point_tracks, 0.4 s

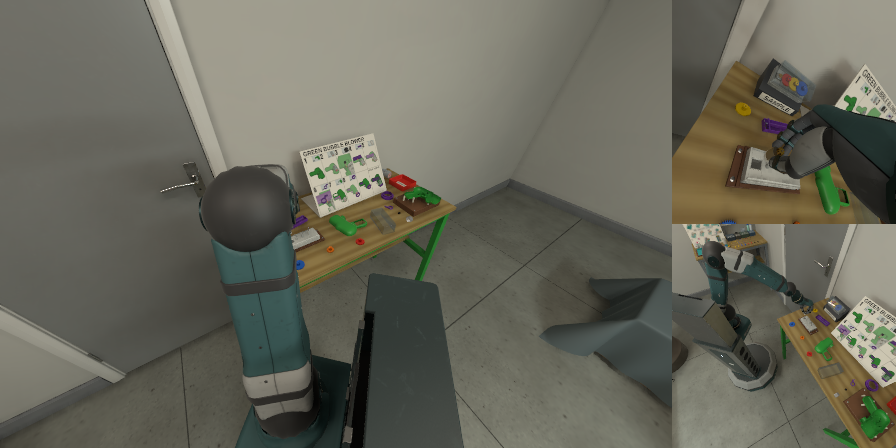R -173 14 825, 0 75 66, -15 -65 74, 9, tips 16 35 124, 24 59 125, 7 58 125. Base. Head -78 40. Camera 647, 0 -76 -64
0: (283.1, 200.1, 0.745)
1: (288.0, 229.4, 0.814)
2: (288.1, 224.2, 0.836)
3: (0.016, 0.035, 0.124)
4: (0.024, 0.059, 0.125)
5: (0.007, 0.058, 0.125)
base: (0.000, 0.000, 0.000)
head: (-1.364, 0.700)

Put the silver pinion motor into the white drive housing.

0: (284.4, 204.9, 0.760)
1: (289.1, 232.6, 0.832)
2: (289.1, 229.0, 0.846)
3: (0.018, 0.045, 0.121)
4: (0.022, 0.051, 0.123)
5: (0.007, 0.057, 0.125)
